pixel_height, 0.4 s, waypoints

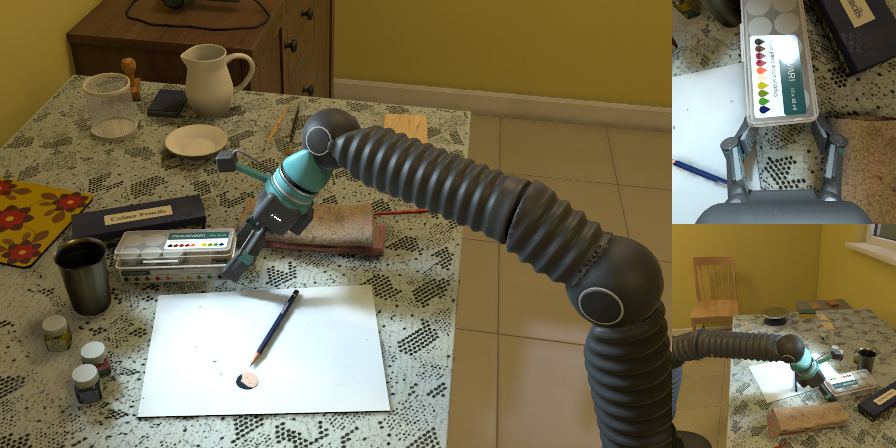R -135 706 850, -58 81 -6, 5 10 99, 67. Camera 732, 1 60 80, 100 -1 0

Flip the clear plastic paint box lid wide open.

R235257025494496499515
